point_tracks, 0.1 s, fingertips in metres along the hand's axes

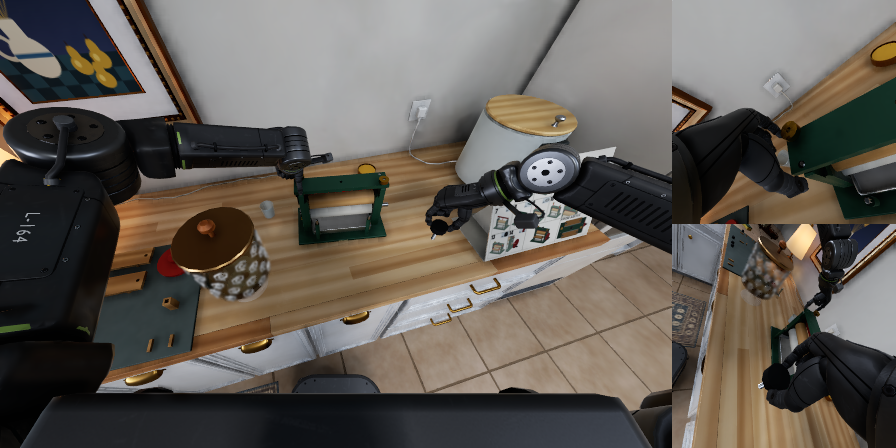R 231 2 498, 0 62 79, -92 -31 25, 18, tips 13 18 104, 13 59 105, 6 38 53, -9 36 47, -19 35 43. L -115 -119 649, -1 61 79, 38 74 -56, 42, tips 13 -3 104, 12 -78 105, 5 -36 62, -8 -34 55, -18 -33 50. Base. Head 0 52. Camera 660, 0 -61 -79
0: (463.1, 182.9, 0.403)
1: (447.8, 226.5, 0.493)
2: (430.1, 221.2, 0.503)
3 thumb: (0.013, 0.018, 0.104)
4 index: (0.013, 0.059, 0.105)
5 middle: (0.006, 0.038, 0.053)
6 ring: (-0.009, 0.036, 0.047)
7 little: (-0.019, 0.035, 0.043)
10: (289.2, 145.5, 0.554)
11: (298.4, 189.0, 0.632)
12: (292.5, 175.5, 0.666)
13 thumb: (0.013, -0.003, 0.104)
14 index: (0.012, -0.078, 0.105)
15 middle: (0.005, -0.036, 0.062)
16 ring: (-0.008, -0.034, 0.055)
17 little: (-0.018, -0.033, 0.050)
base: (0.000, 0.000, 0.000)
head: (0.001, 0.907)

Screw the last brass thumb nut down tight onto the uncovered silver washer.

0: (463.3, 182.9, 0.404)
1: (444.4, 225.4, 0.495)
2: (433.6, 222.1, 0.501)
3 thumb: (0.013, 0.032, 0.101)
4 index: (0.015, 0.046, 0.101)
5 middle: (0.006, 0.038, 0.054)
7 little: (-0.018, 0.035, 0.043)
10: (290.4, 144.0, 0.556)
11: (299.3, 187.6, 0.634)
12: (293.5, 174.3, 0.668)
14 index: (0.014, -0.077, 0.106)
base: (0.000, 0.000, 0.001)
